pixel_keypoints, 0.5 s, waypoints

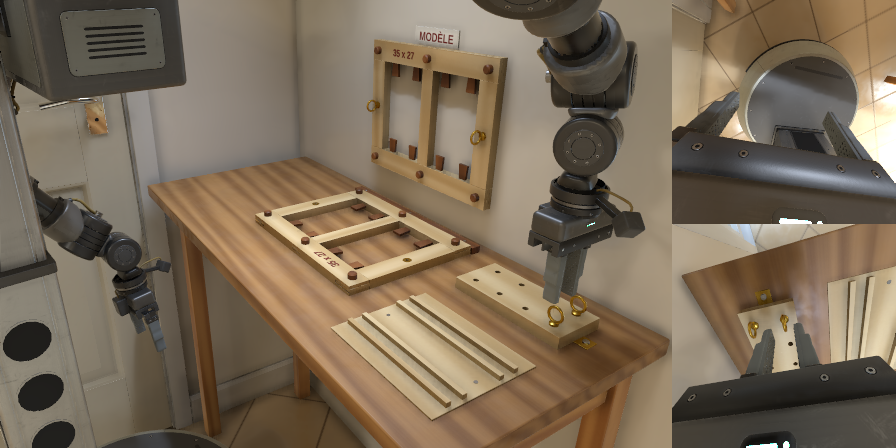R 307 89 767, 0 91 41, -84 22 -49, 26. L -412 248 1243, 18 92 36, 63 18 -76, 110. Base. Camera 1270, 0 -91 -41

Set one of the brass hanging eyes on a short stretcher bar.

R733497516733611508705620520 L298594500 B500500500
